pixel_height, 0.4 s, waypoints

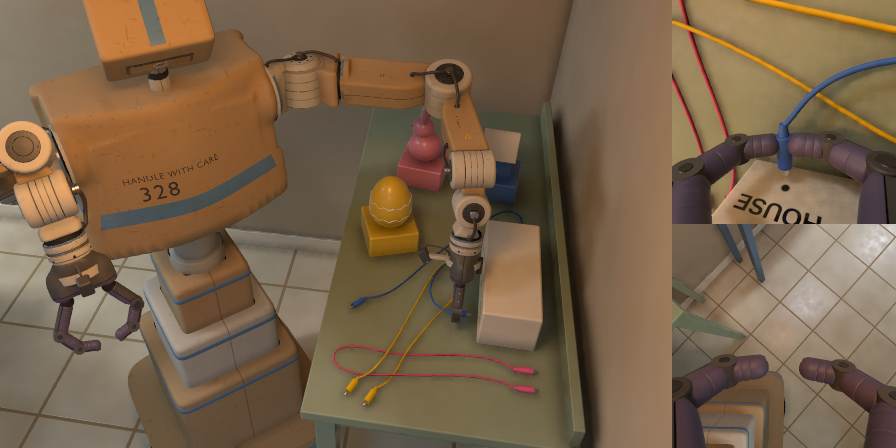R -350 792 589, 23 90 -38, -87 2 -49, 22, tips 0 -19 130, 0 19 130. L 214 1033 827, -7 94 -34, 19 34 92, 4, tips 0 11 128, 0 -10 129. Base. Camera 1056, -1 68 73, 100 2 0

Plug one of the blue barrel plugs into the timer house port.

R110344263500500500499t500500500i500500500 L462317022500500500496t500482487i500527478 B500500500
